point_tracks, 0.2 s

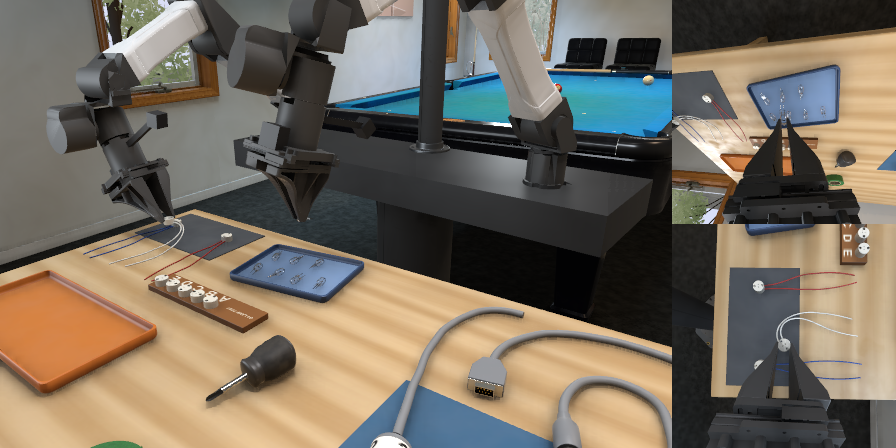R -274 -16 840, 41 91 4, -66 32 -67, 16. L -47 -16 708, -24 94 24, 77 33 -54, 8. Camera 315, -2 -94 -35
0: (132.7, 144.1, 0.836)
1: (173.9, 209.5, 0.853)
2: (154.2, 216.4, 0.828)
10: (320.4, 123.6, 0.680)
11: (307.7, 214.5, 0.701)
12: (292.7, 208.0, 0.716)

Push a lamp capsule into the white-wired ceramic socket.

0: (131.4, 141.3, 0.837)
1: (171.7, 206.5, 0.848)
2: (157.6, 211.6, 0.830)
10: (317.6, 121.0, 0.692)
11: (294.9, 208.4, 0.711)
12: (284.0, 202.2, 0.724)
